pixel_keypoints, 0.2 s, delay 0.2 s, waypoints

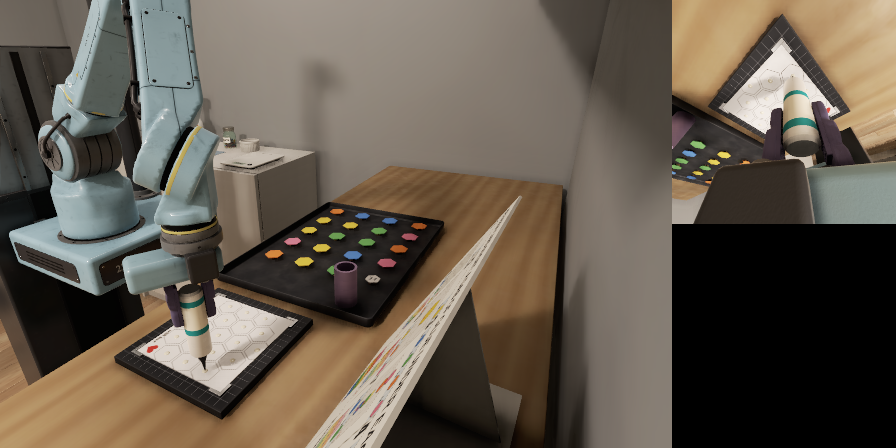R -168 107 504, 2 92 38, -86 22 -47, 28. Base. Camera 1184, -2 -92 -39

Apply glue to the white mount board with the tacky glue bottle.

R349457472383585475348600478 B500500500
